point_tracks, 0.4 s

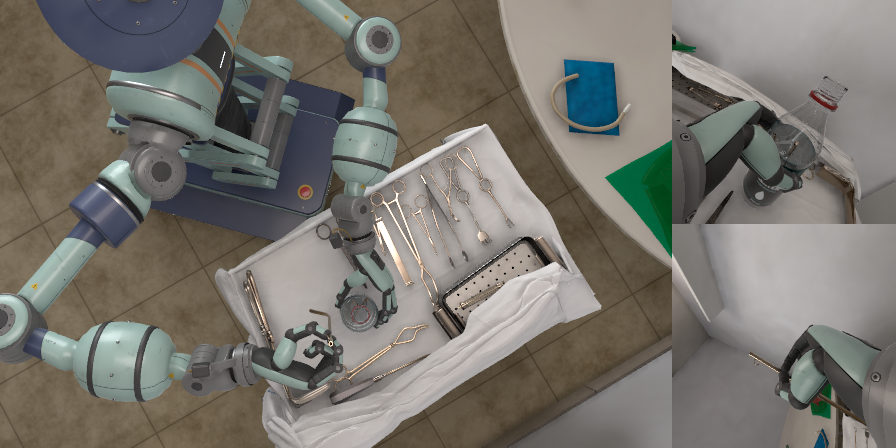R -1 161 1011, 68 -71 -17, 72 70 -6, 0, tips 18 38 107, 19 52 108, 6 44 67, -10 41 60. L 48 179 1392, -37 82 44, -90 -43 4, 69, tips 15 -3 124, 21 -87 125, 4 -88 125, -12 -86 121. Camera 1525, 0 -8 -100
0: (279.7, 387.0, 1.031)
1: (329.2, 327.4, 1.011)
2: (338.9, 337.0, 1.010)
3: (0.018, 0.038, 0.107)
4: (0.019, 0.052, 0.108)
5: (0.006, 0.044, 0.067)
6: (-0.010, 0.041, 0.060)
10: (382.4, 264.2, 1.339)
11: (339.0, 301.7, 1.393)
12: (378.9, 320.6, 1.390)
13: (0.015, -0.003, 0.124)
14: (0.021, -0.087, 0.125)
15: (0.004, -0.088, 0.125)
16: (-0.012, -0.086, 0.121)

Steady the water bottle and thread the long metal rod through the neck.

0: (286.9, 393.4, 1.040)
1: (329.5, 331.4, 1.013)
2: (340.3, 340.1, 1.013)
3: (0.021, 0.056, 0.096)
4: (0.023, 0.037, 0.097)
5: (0.006, 0.044, 0.066)
6: (-0.010, 0.042, 0.059)
10: (382.4, 264.2, 1.338)
11: (342.2, 303.2, 1.393)
12: (375.6, 319.1, 1.390)
13: (0.015, -0.010, 0.124)
14: (0.021, -0.084, 0.125)
15: (0.004, -0.086, 0.125)
16: (-0.012, -0.085, 0.121)
